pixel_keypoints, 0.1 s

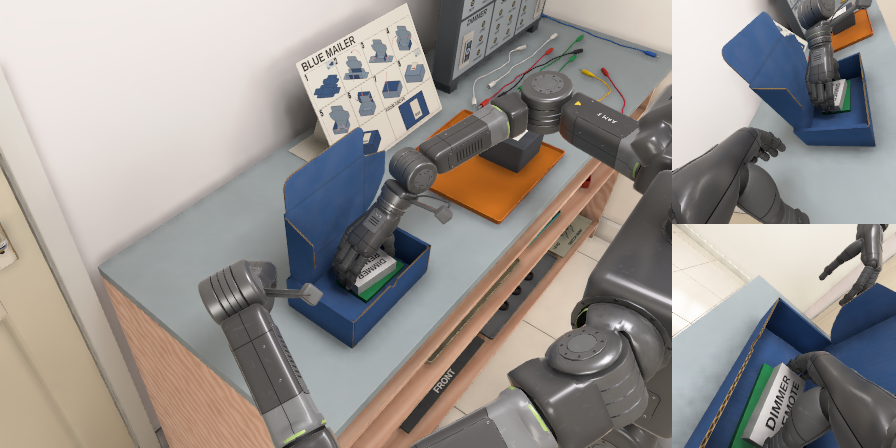R 67 89 1227, -5 68 73, -74 46 -48, 96, tips 15 -15 122, 20 106 123, 4 105 126, -13 105 122, -28 102 104. L -117 143 1016, 0 67 74, -3 74 -67, 85, tips 15 4 125, 21 -97 126, 4 -97 125, -13 -97 122, -27 -96 107. Base. Camera 952, 0 -72 -69

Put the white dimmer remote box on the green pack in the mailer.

R538505501551545500512586502t499505502i500498501m500498500r500498500l500500500 L423560501426669499433587502t500500500i500499500m500500500r500500500l500498500 B500500500
